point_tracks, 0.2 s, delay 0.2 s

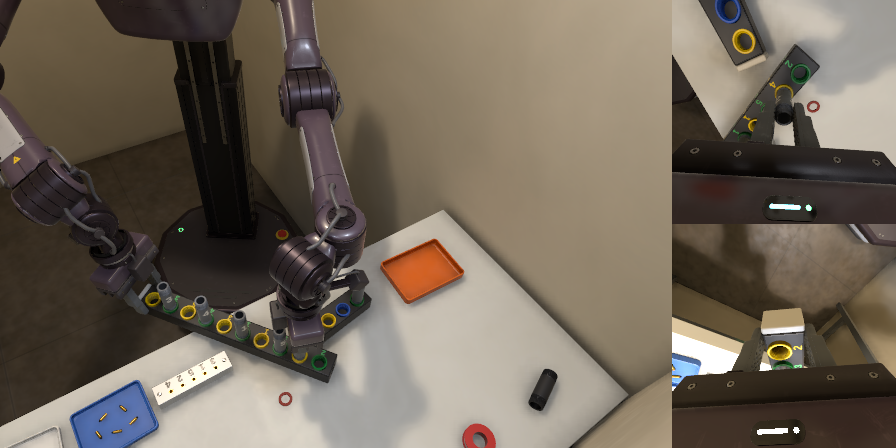R -353 137 883, 16 69 71, 34 -71 62, 45. L -59 191 774, -7 64 77, 23 76 -61, 20. Camera 820, 7 -64 -77
0: (117.7, 254.5, 0.798)
1: (138.5, 309.4, 0.863)
2: (158.6, 281.8, 0.903)
10: (300.0, 301.3, 0.682)
11: (301.7, 349.2, 0.762)
12: (297.2, 327.3, 0.786)

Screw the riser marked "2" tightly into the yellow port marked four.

0: (117.9, 254.7, 0.798)
1: (140.2, 307.4, 0.866)
2: (157.3, 284.1, 0.900)
10: (300.2, 301.7, 0.683)
11: (295.2, 342.5, 0.770)
12: (303.6, 334.4, 0.780)
